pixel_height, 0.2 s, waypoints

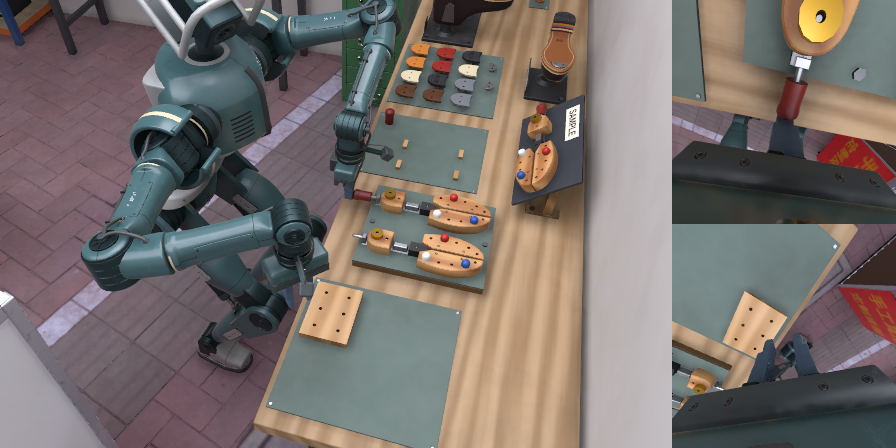R -76 927 657, 0 100 0, -88 0 -48, 26. L 26 1031 1036, -1 100 1, -29 1 -96, 0. Base. Camera 1058, 0 74 67, 100 1 0

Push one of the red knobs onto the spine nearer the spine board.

R298296130500500500500 L356194027499499499500
